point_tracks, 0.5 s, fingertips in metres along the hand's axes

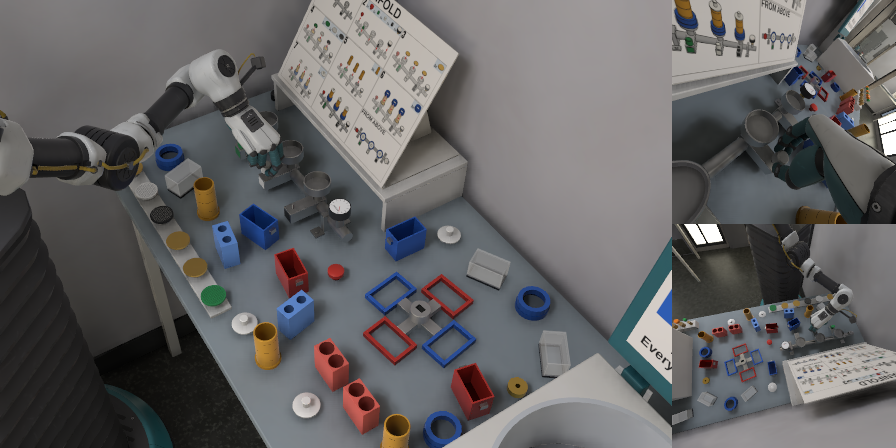R -145 -121 1607, 0 67 74, 77 48 -43, 13, tips 15 32 124, 24 59 125, 7 61 126, -10 43 56, -22 42 51. Base. Camera 1186, 0 -67 -74
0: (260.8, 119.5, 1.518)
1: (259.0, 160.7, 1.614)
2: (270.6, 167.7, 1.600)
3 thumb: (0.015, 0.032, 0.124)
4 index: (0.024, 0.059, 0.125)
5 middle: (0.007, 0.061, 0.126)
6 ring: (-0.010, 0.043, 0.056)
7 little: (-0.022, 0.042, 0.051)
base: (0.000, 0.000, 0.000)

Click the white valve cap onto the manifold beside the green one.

0: (261.5, 124.9, 1.527)
1: (261.9, 166.9, 1.621)
2: (268.9, 171.2, 1.612)
3 thumb: (0.017, 0.050, 0.118)
4 index: (0.022, 0.051, 0.122)
5 middle: (0.006, 0.051, 0.122)
6 ring: (-0.010, 0.043, 0.055)
7 little: (-0.021, 0.042, 0.051)
